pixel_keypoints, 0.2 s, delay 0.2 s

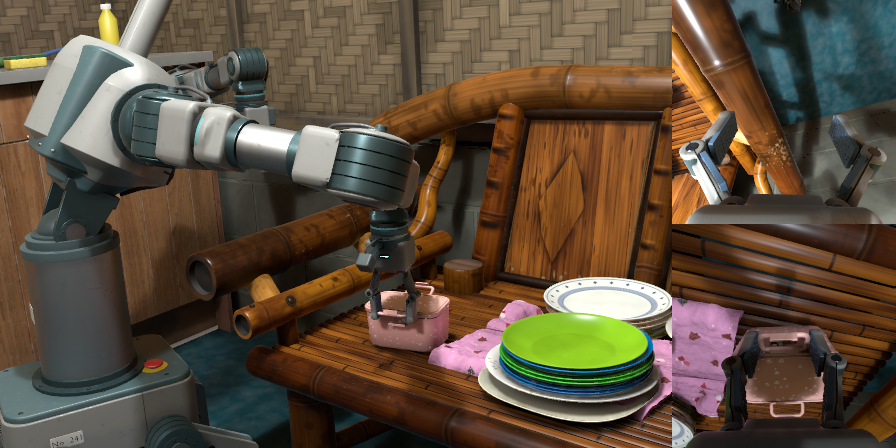R 100 153 1362, 7 96 25, -89 -5 45, 52. L -167 -115 1668, 7 97 25, -48 -19 86, 96. Base. Camera 577, -7 -97 -25

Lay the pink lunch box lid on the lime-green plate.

R552525499573628500539622497 L415333500
